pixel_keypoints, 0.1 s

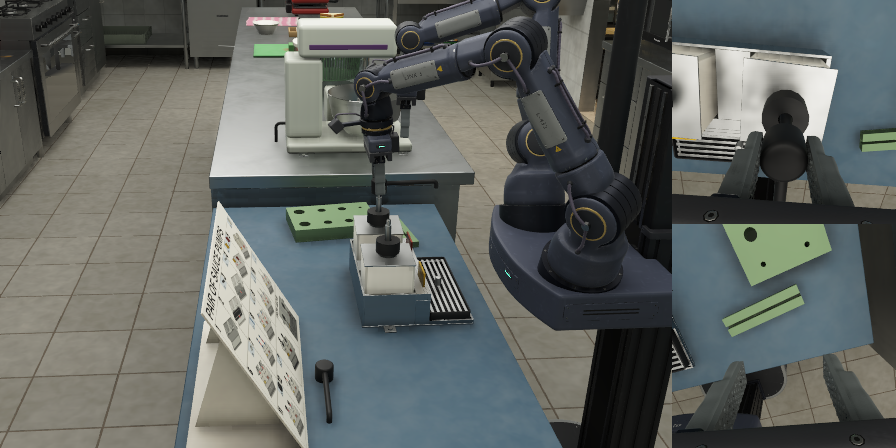R 170 -236 1908, -1 92 40, 9 -40 91, 61. L 92 -83 1659, 6 91 41, -8 -40 91, 33. Base. Camera 820, 1 -92 -40

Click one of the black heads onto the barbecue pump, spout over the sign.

L540368502540442499542452506 B500500500
